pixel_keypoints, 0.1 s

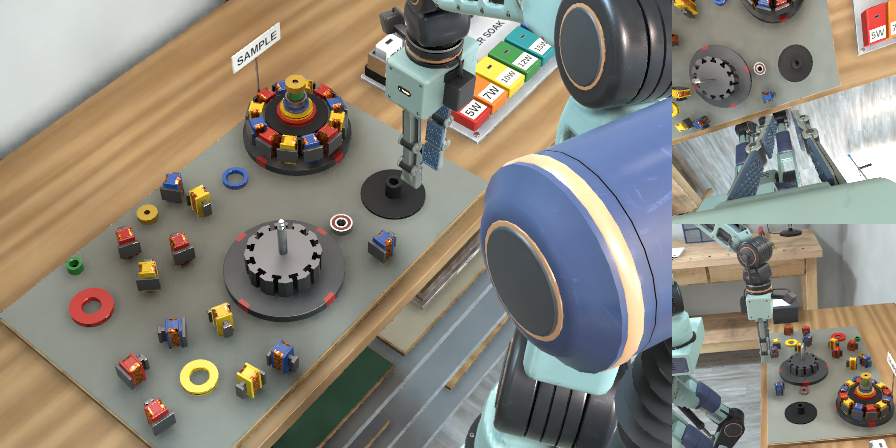R 108 -77 1253, 0 64 77, 68 -57 47, 29. Base. Camera 1106, 0 -64 -77

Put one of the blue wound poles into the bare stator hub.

R570344523552460522577428522 B500500500
